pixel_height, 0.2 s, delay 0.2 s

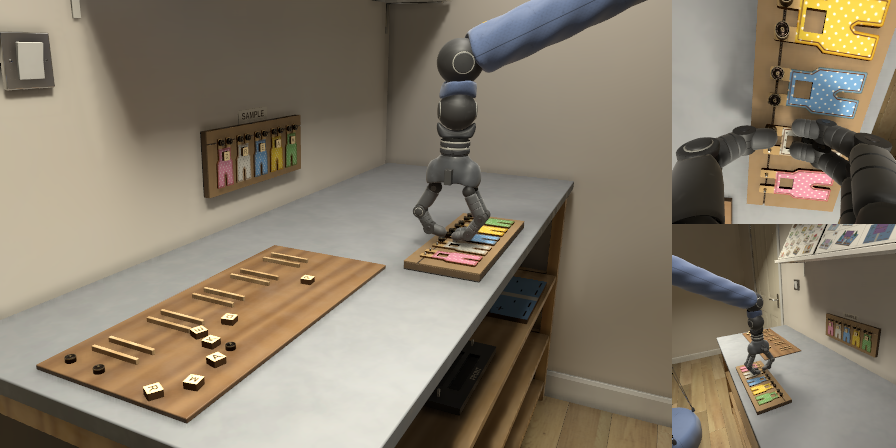R 242 386 1222, 0 100 0, 91 0 -41, 15, tips 0 -19 159, 15 18 160, -15 18 160. Base. Camera 418, 0 28 96, 100 -1 0

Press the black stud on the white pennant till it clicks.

R449235035500500499502t500498502i500500500m500500500 B500500500
